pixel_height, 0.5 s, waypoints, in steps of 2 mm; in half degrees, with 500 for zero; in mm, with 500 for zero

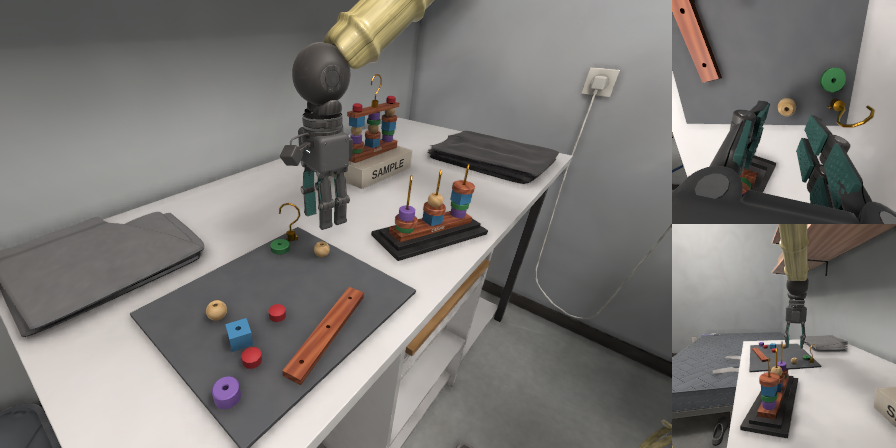R -16 319 575, 2 100 -1, -52 2 85, 45. Camera 1204, 1 52 86, 100 -1 0

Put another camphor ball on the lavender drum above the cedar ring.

R321243406500500501500
